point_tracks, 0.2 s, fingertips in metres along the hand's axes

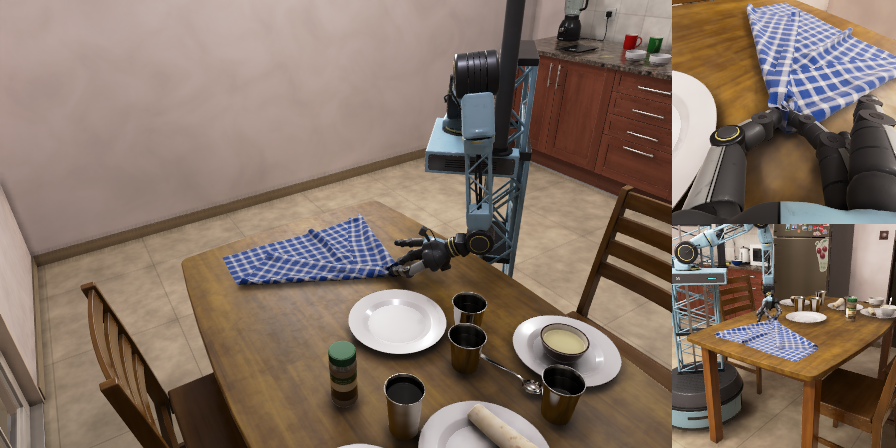R 200 137 1610, -80 35 48, 26 -51 82, 0, tips 0 -14 177, 30 103 173, 0 9 180, -30 94 176. Camera 968, -5 -87 -50
0: (431.2, 253.7, 1.553)
1: (397.1, 267.8, 1.602)
2: (398.1, 264.2, 1.618)
3 thumb: (0.000, -0.014, 0.177)
4 index: (0.030, 0.103, 0.173)
5 middle: (0.000, 0.009, 0.180)
6 ring: (-0.030, 0.094, 0.176)

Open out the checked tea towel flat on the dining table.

0: (431.2, 252.2, 1.553)
1: (396.6, 268.1, 1.593)
2: (398.6, 261.8, 1.625)
3 thumb: (0.000, -0.029, 0.176)
4 index: (0.030, 0.119, 0.162)
5 middle: (0.000, 0.025, 0.178)
6 ring: (-0.030, 0.112, 0.166)
